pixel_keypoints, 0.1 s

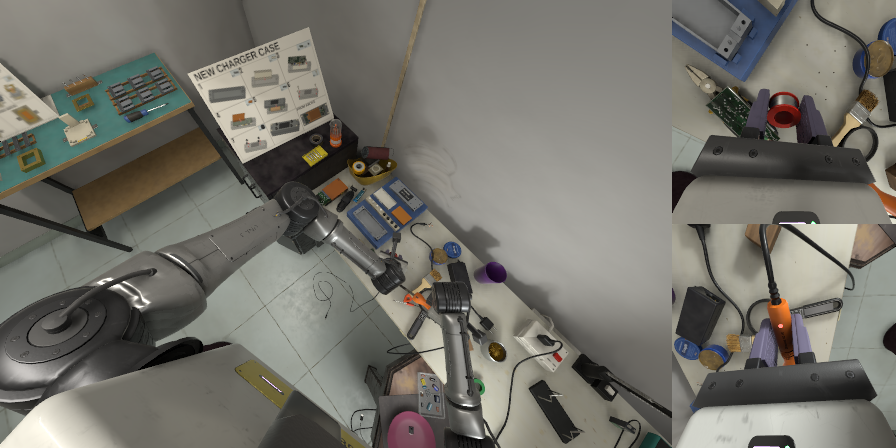R 324 277 687, 25 57 78, -67 69 -28, 20. L 200 120 794, 31 -18 93, 90 38 -22, 35. Base. Head 32 68. Camera 867, 0 -38 -93

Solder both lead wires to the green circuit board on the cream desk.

R602610517600624511596632519 L548576503557554499552549490 B500500500 E499500
